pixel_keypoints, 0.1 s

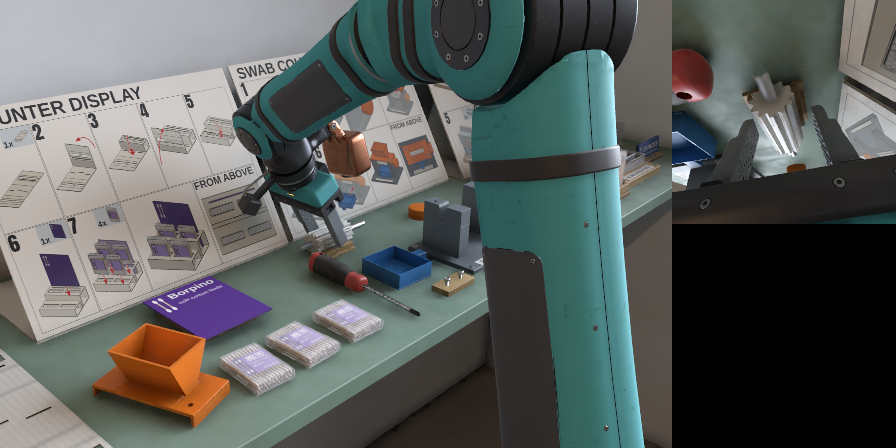R -17 13 1182, 33 69 65, -71 -27 65, 54. Camera 500, 0 -92 -39

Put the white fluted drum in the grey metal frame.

R463433504506525504473505504
